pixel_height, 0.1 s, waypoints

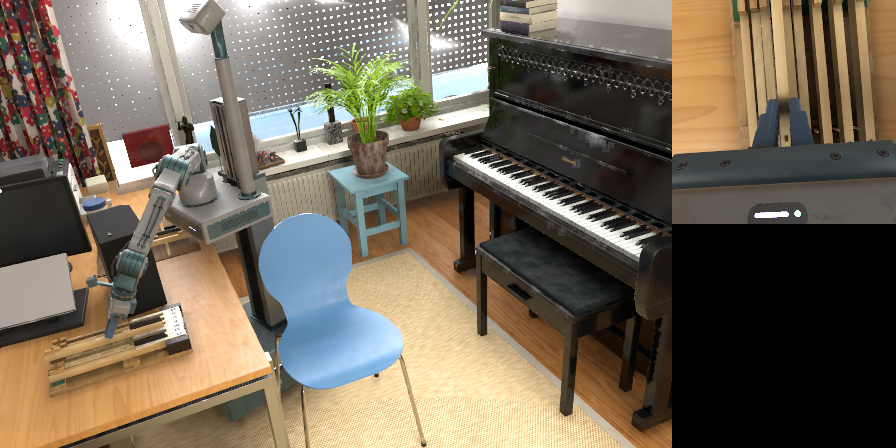R -764 937 1365, -48 86 -18, -35 0 94, 10. Base. Camera 1039, -5 44 90, 99 12 0

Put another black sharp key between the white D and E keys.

R110335088500499500490 B501500500
